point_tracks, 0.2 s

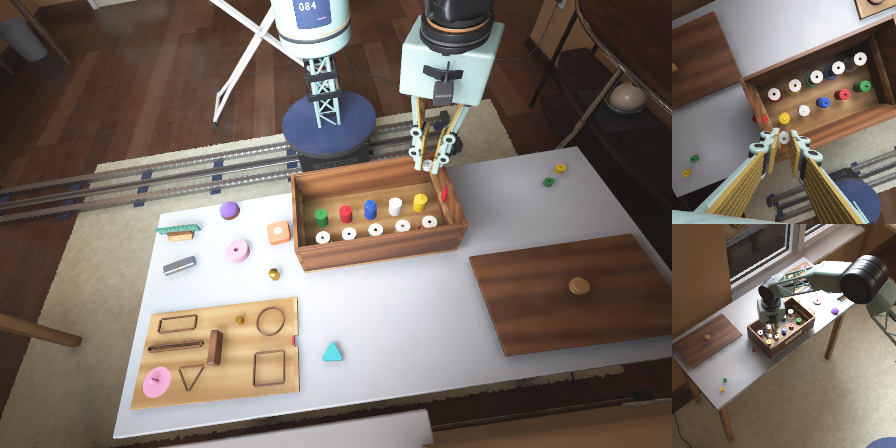R 183 -129 625, 11 52 85, -91 -29 30, 19. Camera 1363, -10 -53 -84
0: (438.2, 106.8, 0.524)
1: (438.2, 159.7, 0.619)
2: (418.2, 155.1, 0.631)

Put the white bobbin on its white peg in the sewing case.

0: (412.1, 125.0, 0.532)
1: (413.7, 174.3, 0.628)
2: (398.1, 170.4, 0.638)
